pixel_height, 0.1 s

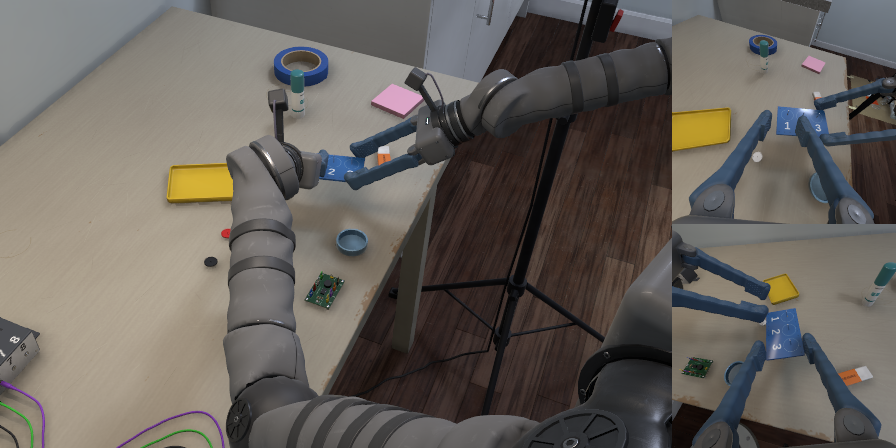R 52 782 935, -81 57 12, 13 -1 99, 58. L -36 755 915, 18 56 81, 98 0 -22, 39. Camera 865, 1 70 71, 100 -2 0

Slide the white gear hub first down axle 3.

R358163083500500500492 L277184081499513499491
